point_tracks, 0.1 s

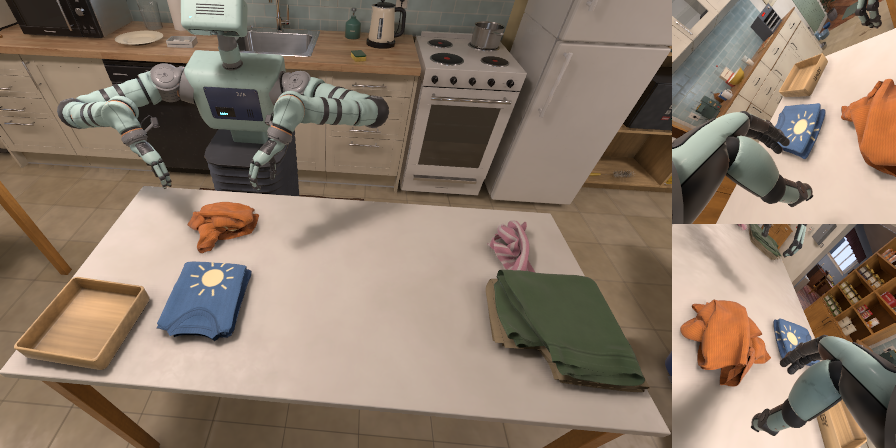R -513 -133 1020, 2 75 66, 69 46 -56, 62, tips 12 2 105, 18 76 105, 3 77 105. L -196 -119 946, -7 77 64, 57 -49 66, 50, tips 12 -8 105, 18 -71 106, 3 -71 105. Base. Camera 1610, 2 -72 -70
0: (145.4, 140.7, 0.942)
1: (155.4, 172.4, 1.043)
2: (166.7, 183.3, 0.998)
3: (0.012, 0.002, 0.105)
4: (0.018, 0.076, 0.105)
5: (0.003, 0.077, 0.105)
10: (260.4, 139.0, 0.870)
11: (272.0, 174.3, 0.969)
12: (254.0, 184.8, 0.923)
13: (0.012, -0.008, 0.105)
14: (0.018, -0.071, 0.106)
15: (0.003, -0.071, 0.105)
base: (0.000, 0.000, 0.000)

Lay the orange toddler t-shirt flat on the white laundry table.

0: (159.0, 146.9, 0.965)
1: (166.3, 177.9, 1.064)
2: (181.2, 187.2, 1.025)
3: (0.013, 0.002, 0.105)
4: (0.018, 0.077, 0.105)
10: (260.4, 139.0, 0.870)
11: (272.1, 174.2, 0.970)
12: (253.9, 184.8, 0.923)
15: (0.003, -0.071, 0.106)
